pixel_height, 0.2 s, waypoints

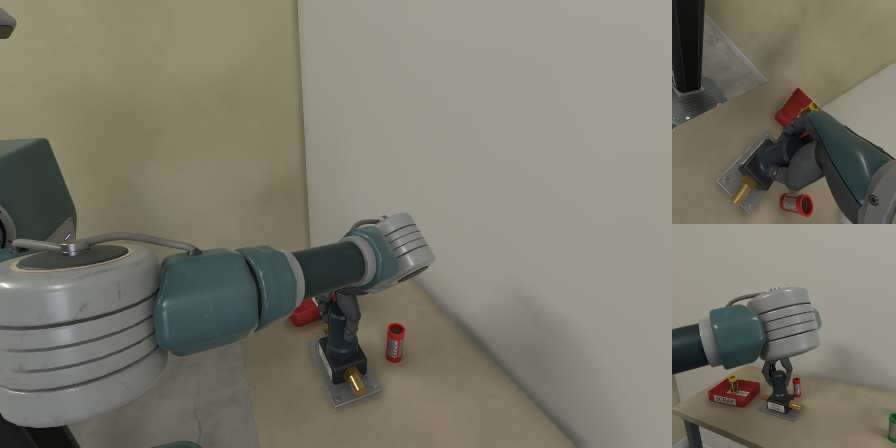R 0 424 443, -1 100 -1, -59 0 80, 39, tips 16 19 124, 21 72 125, 5 76 125, -13 68 122, -28 70 110. Base. Camera 535, -1 46 89, 100 1 0

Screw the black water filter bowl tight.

R338322111501511499485t508540485i499478493m501484495r501495499l500500500 B500500500
